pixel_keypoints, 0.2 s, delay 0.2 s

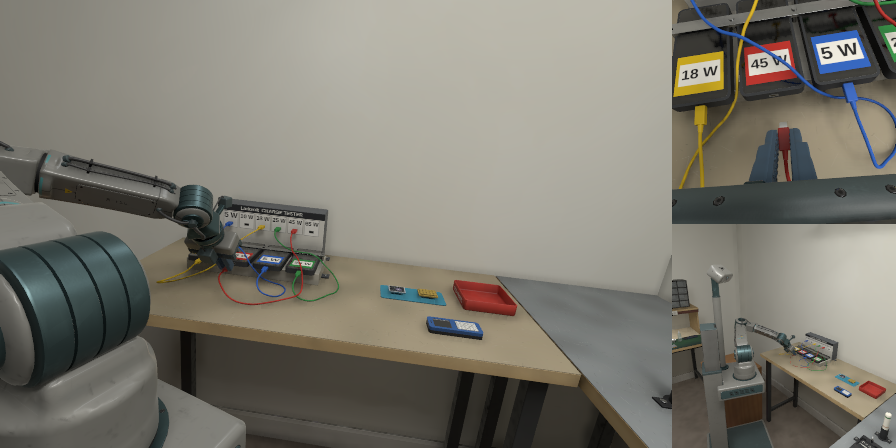R -275 101 872, 3 60 80, 98 14 -14, 11. Base. Camera 401, 9 -96 -25

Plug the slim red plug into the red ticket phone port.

R378522529387561525394561528
